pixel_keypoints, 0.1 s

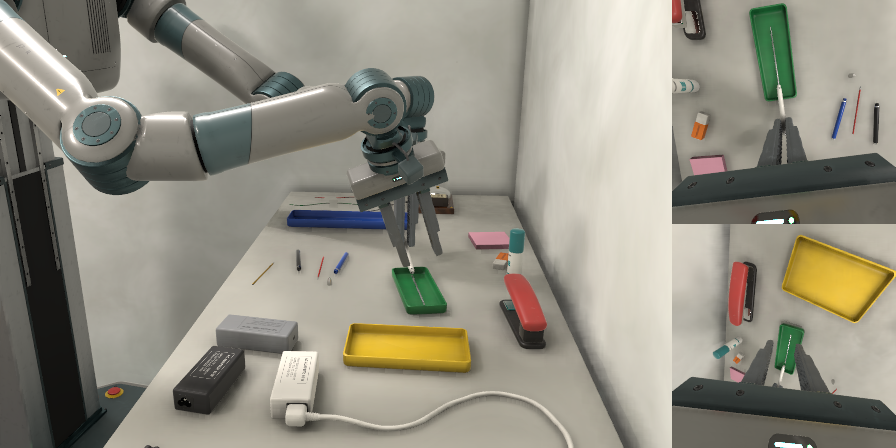R 127 41 954, 30 76 57, -94 34 5, 40. L 129 28 1164, 1 96 28, -100 3 -7, 8. Camera 454, -2 -95 -32

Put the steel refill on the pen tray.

R563445500 L568416502562510507572510506
